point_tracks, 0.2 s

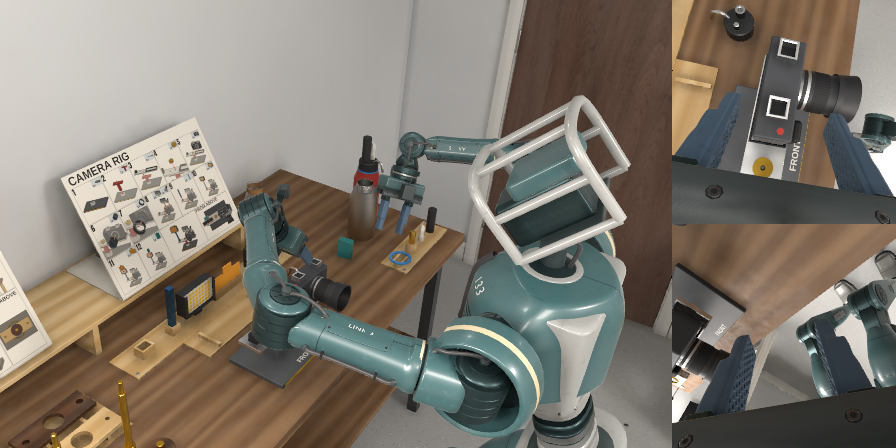R 133 7 1747, -27 96 10, 87 20 44, 47. L -92 62 1522, 27 41 87, 85 32 -42, 66. Base. Camera 1120, 5 -85 -53
0: (402.3, 179.2, 1.735)
1: (377.0, 223.2, 1.733)
2: (400.0, 228.6, 1.762)
10: (273.0, 229.6, 1.417)
11: (309.0, 258.8, 1.504)
12: (276.2, 245.3, 1.540)
base: (0.000, 0.000, 0.000)

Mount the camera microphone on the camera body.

0: (405.3, 175.3, 1.739)
1: (376.2, 216.2, 1.761)
2: (395.6, 218.1, 1.804)
10: (273.1, 229.5, 1.417)
11: (309.0, 258.7, 1.504)
12: (276.2, 245.2, 1.540)
